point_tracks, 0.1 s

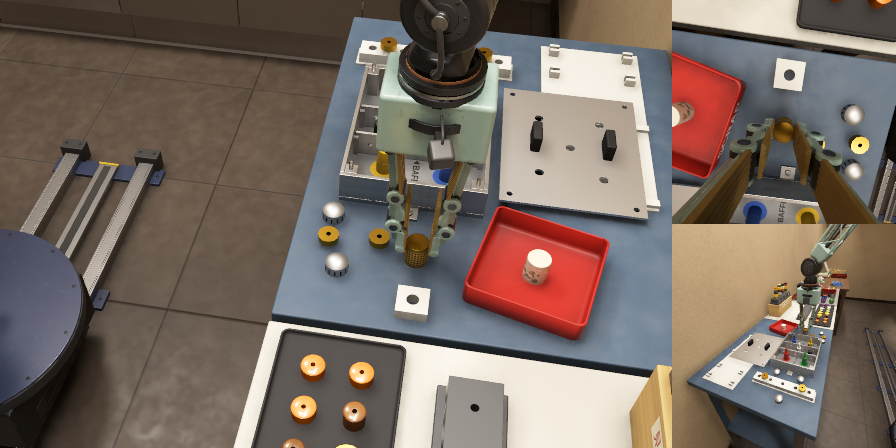R 105 11 980, -1 67 74, -99 -14 10, 28. Camera 782, 1 -67 -74
0: (428.1, 162.5, 0.891)
1: (437.5, 234.6, 0.977)
2: (399.2, 229.4, 0.982)

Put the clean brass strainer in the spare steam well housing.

0: (428.5, 158.6, 0.886)
1: (426.8, 229.9, 0.974)
2: (410.5, 227.7, 0.976)
